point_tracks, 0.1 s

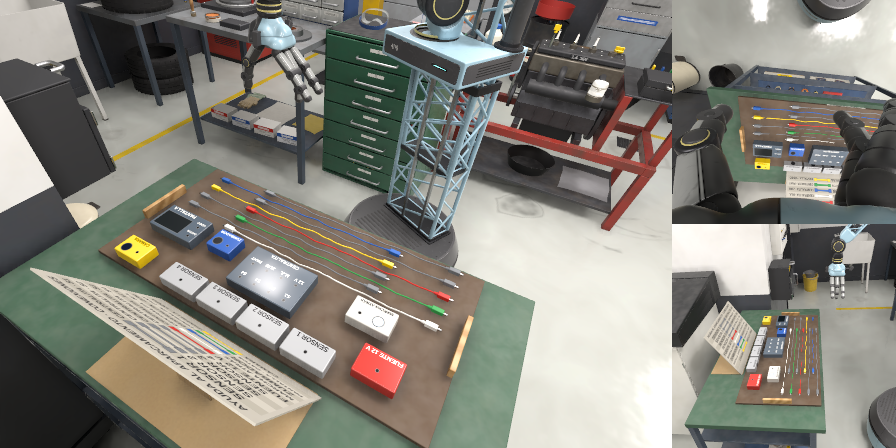R -173 -374 1001, -7 75 66, 89 34 -30, 141, tips 0 -83 176, 30 125 157, 0 81 179, -30 125 157. Base. Camera 704, 5 -73 -68
0: (269.7, 39.2, 0.922)
1: (247.9, 79.9, 1.025)
2: (297.3, 93.4, 0.977)
3: (0.000, -0.083, 0.176)
4: (0.030, 0.125, 0.157)
5: (0.000, 0.081, 0.179)
6: (-0.030, 0.125, 0.157)
base: (0.000, 0.000, 0.000)

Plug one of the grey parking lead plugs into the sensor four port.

0: (281.8, 37.7, 0.877)
1: (259.3, 81.7, 0.974)
2: (305.8, 94.5, 0.931)
3: (0.000, -0.074, 0.175)
5: (0.000, 0.071, 0.178)
